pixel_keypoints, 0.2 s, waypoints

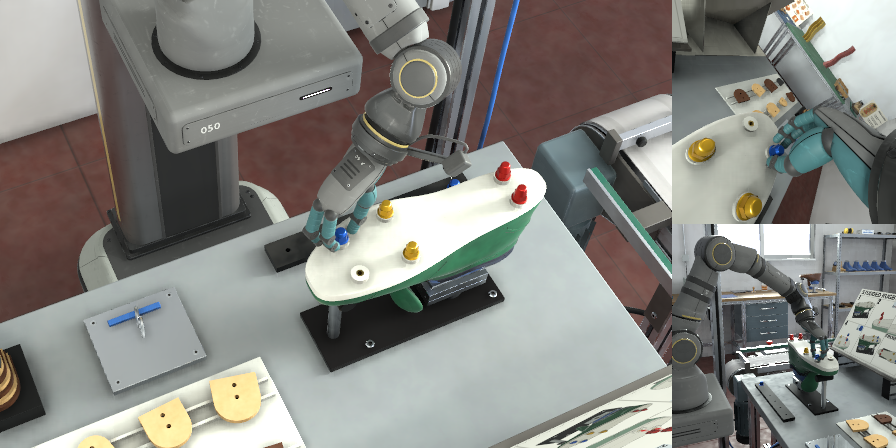R 6 10 1263, -5 58 81, -81 46 -38, 19, tips 12 23 105, 21 54 105, 5 56 106. Base. Camera 1223, 5 -58 -81

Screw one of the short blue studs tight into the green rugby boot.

R510412499511490503497533496t500498500i500503500m500501499
